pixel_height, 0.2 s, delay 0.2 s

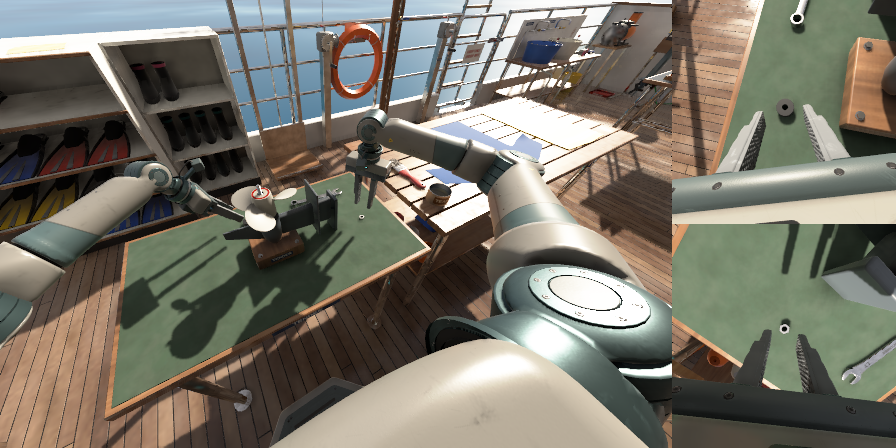R 96 516 580, 0 100 -1, -86 0 50, 36. L -342 529 536, 36 85 39, 74 0 -68, 55. Base. Camera 599, 0 73 68, 100 0 0

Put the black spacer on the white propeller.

R363203075501500500500 L233212071 B500500500
